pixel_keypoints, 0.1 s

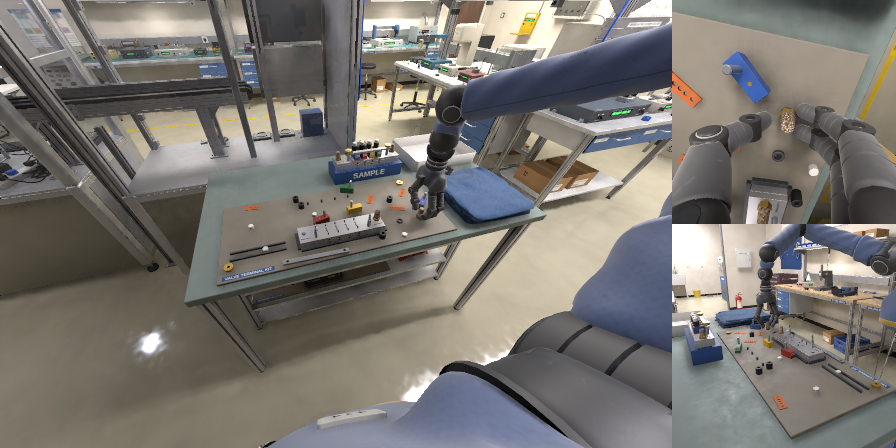R 306 -51 829, 0 72 70, 39 64 -66, 30, tips 0 -27 176, 15 26 178, -15 26 178. Base. Head -19 44. Camera 585, 0 -72 -70

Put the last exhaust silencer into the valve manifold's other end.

R592436500580472496586483504t500504500i500496500m500497500 B500500500
